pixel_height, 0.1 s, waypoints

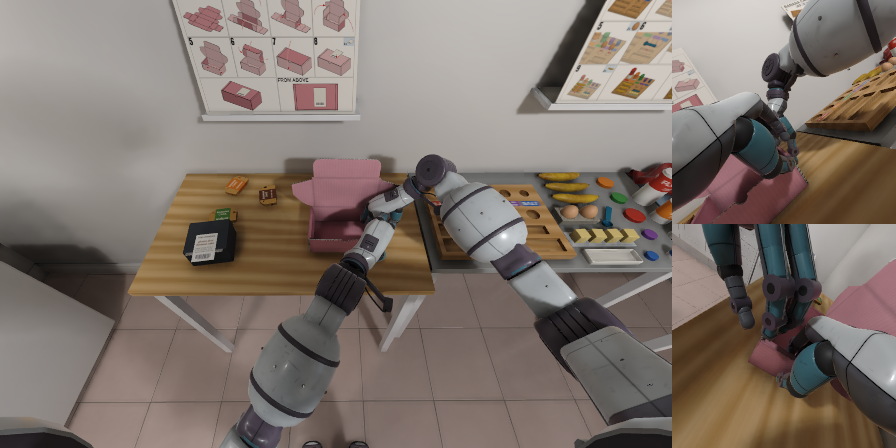R 135 687 516, -4 100 0, -100 -4 -1, 4, tips 21 48 151, 30 72 153, 6 72 153. L 132 617 431, 28 78 56, -35 63 -70, 30, tips 22 -33 154, 29 -83 155, 6 -84 154. Base. Head 0 52. Camera 718, 0 79 62, 100 0 0

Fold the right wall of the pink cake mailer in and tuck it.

R378229028500500500496t500515495i500488495m500489495 L385236093501498499499t500499500i500500500m500500500 B500500500 E499500
